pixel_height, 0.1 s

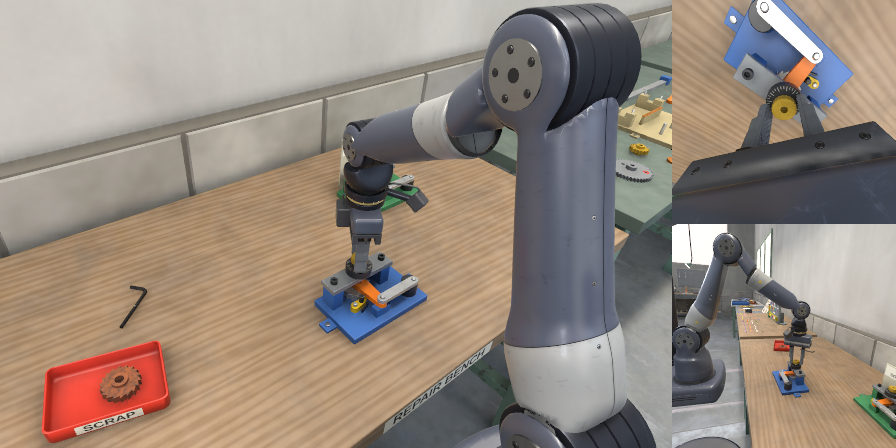R 71 546 644, 0 100 0, 6 0 -100, 35. Base. Camera 641, 3 59 80, 100 -5 0

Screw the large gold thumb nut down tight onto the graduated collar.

R358256095500444500500 B500500500
